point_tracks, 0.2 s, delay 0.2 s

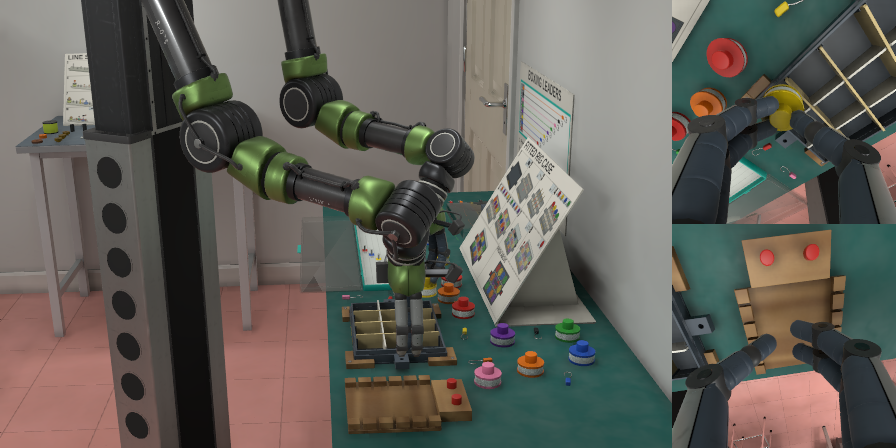R 113 187 1389, 4 97 23, 0 23 -97, 13, tips 0 -16 146, 12 14 147, -12 15 146. L 167 97 1673, 3 94 34, -74 25 -62, 9, tips 0 13 145, 12 -13 147, -12 -13 147. Base. Camera 721, -3 -95 -32
0: (405.1, 268.4, 1.361)
1: (406.2, 338.2, 1.405)
2: (407.9, 345.8, 1.373)
3: (0.000, -0.016, 0.146)
4: (0.012, 0.014, 0.147)
5: (-0.012, 0.015, 0.146)
10: (423.3, 214.6, 1.632)
11: (418.0, 276.8, 1.664)
12: (428.5, 272.4, 1.682)
13: (0.000, 0.013, 0.145)
14: (0.012, -0.013, 0.147)
15: (-0.012, -0.013, 0.147)
base: (0.000, 0.000, 0.000)

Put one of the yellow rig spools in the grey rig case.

0: (405.0, 268.6, 1.361)
1: (406.1, 338.4, 1.404)
2: (407.8, 345.9, 1.373)
3: (0.000, -0.015, 0.146)
5: (-0.012, 0.014, 0.146)
10: (419.5, 226.5, 1.597)
11: (415.1, 289.2, 1.630)
12: (423.8, 286.7, 1.640)
13: (0.000, -0.001, 0.139)
14: (0.012, -0.002, 0.142)
15: (-0.012, -0.001, 0.142)
